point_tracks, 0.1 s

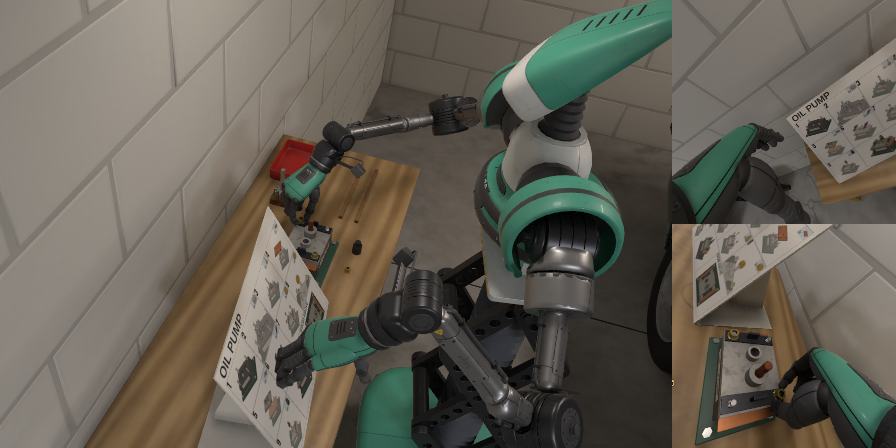R -85 -13 1570, -10 74 67, -78 36 -51, 7, tips 15 30 125, 16 61 125, 6 44 72, -10 40 63, -22 39 58. L -16 215 943, -11 74 67, 99 14 0, 96, tips 15 12 123, 21 -106 124, 4 -106 125, -13 -107 122, -28 -104 102. Base. Camera 1132, 11 -74 -67
0: (303.1, 178.8, 1.490)
1: (304.3, 215.6, 1.577)
2: (295.3, 219.5, 1.563)
3: (0.015, 0.030, 0.125)
4: (0.016, 0.061, 0.125)
5: (0.006, 0.044, 0.072)
6: (-0.010, 0.040, 0.063)
7: (-0.022, 0.039, 0.058)
10: (332.9, 317.8, 0.863)
11: (363.5, 375.8, 0.943)
12: (284.9, 364.7, 0.943)
13: (0.015, 0.012, 0.123)
14: (0.021, -0.106, 0.124)
15: (0.004, -0.106, 0.125)
16: (-0.013, -0.107, 0.122)
17: (-0.028, -0.104, 0.102)
base: (0.000, 0.000, 0.000)

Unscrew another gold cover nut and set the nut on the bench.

0: (303.3, 178.1, 1.490)
1: (303.8, 215.9, 1.574)
2: (295.5, 217.7, 1.566)
3: (0.015, 0.035, 0.125)
4: (0.015, 0.060, 0.126)
5: (0.006, 0.044, 0.074)
6: (-0.010, 0.040, 0.066)
7: (-0.021, 0.039, 0.059)
10: (332.4, 318.2, 0.863)
11: (363.1, 376.3, 0.943)
12: (284.5, 365.2, 0.942)
